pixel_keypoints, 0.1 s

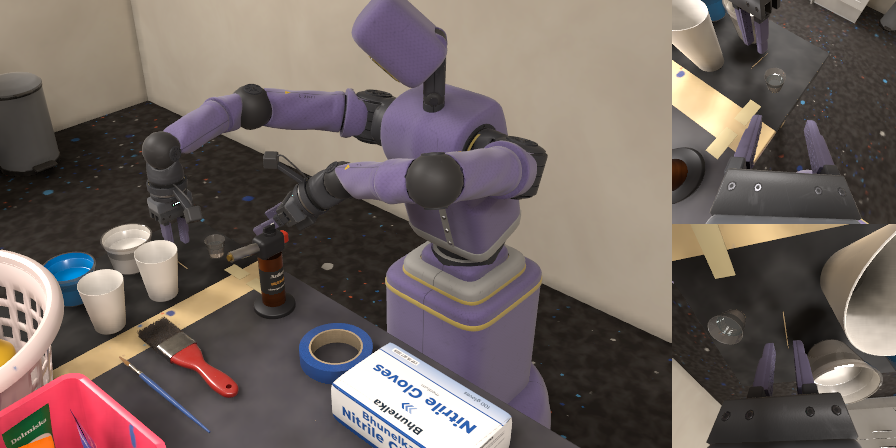R -288 27 1391, 4 85 52, -74 37 -56, 20. L -124 -5 1385, -76 39 51, 29 -51 81, 49. Camera 792, -4 -85 -52

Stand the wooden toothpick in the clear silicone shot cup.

R334444500 L480454500
